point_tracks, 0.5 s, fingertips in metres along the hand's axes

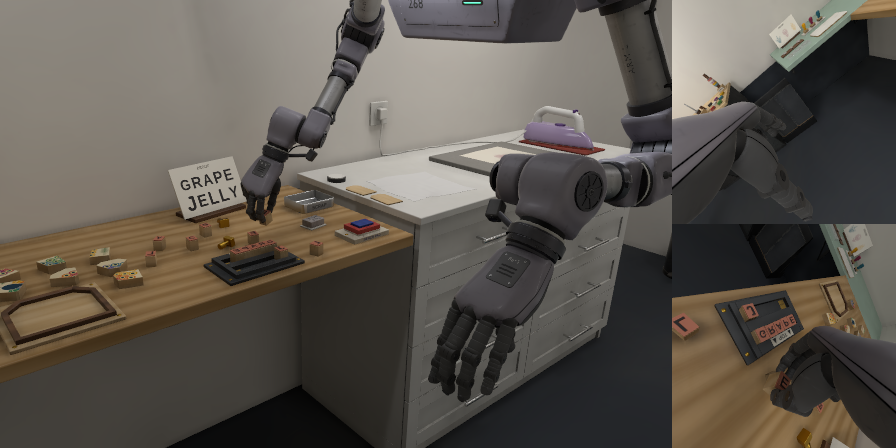R -174 -26 1399, -9 75 65, -51 53 -68, 21, tips 15 28 124, 22 64 125, 5 64 125, -12 41 58, -27 38 54. L 164 158 666, -1 94 35, 79 -20 58, 96, tips 15 12 123, 26 -105 124, 5 -106 125, -16 -106 122, -40 -102 103. Base. Camera 544, 1 -94 -35
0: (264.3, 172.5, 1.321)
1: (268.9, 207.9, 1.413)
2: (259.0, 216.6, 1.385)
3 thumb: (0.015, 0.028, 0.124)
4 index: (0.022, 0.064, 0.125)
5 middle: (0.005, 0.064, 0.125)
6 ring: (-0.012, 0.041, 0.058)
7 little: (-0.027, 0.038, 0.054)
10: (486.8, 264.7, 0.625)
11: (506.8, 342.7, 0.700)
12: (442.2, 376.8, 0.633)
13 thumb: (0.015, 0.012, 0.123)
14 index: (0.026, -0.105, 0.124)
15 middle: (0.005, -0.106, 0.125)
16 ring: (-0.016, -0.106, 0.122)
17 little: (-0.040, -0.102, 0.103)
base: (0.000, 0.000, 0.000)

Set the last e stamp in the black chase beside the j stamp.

0: (276.8, 177.7, 1.273)
1: (267.6, 223.0, 1.334)
2: (269.9, 228.2, 1.312)
3 thumb: (0.016, 0.044, 0.120)
4 index: (0.021, 0.056, 0.122)
5 middle: (0.005, 0.056, 0.122)
6 ring: (-0.012, 0.042, 0.056)
7 little: (-0.027, 0.039, 0.052)
10: (487.0, 264.7, 0.624)
11: (507.0, 342.7, 0.700)
12: (442.4, 376.9, 0.632)
